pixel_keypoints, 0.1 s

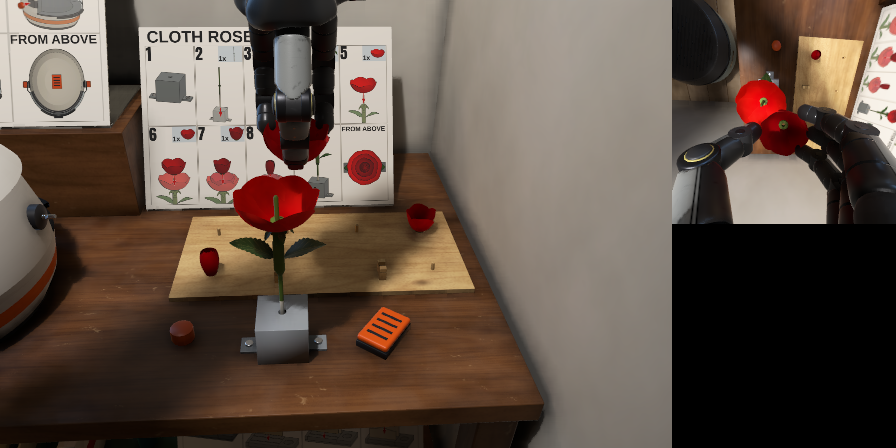R -41 -99 533, -2 81 59, -6 -59 81, 60, tips 0 -42 175, 30 26 178, 0 41 178, -30 27 178. Base. Camera 482, 1 -83 -55

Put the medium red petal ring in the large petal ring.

R454164501459375512459333490t500514498i500492498m500493499r500492498 B500500500
